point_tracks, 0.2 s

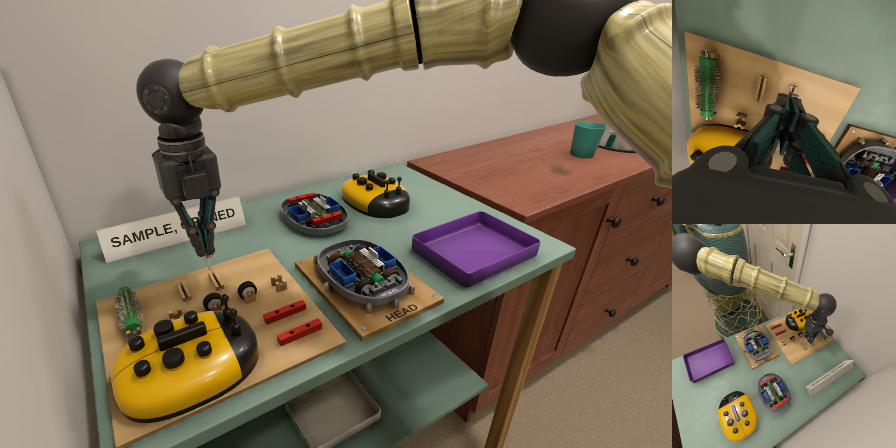R -219 25 659, 1 87 49, 86 -26 45, 2. Camera 1244, -1 -87 -49
0: (186.5, 169.4, 0.601)
1: (193.3, 240.6, 0.654)
2: (207.0, 236.8, 0.664)

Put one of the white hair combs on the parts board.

0: (188.3, 171.8, 0.604)
1: (194.9, 242.1, 0.658)
2: (207.5, 238.7, 0.667)
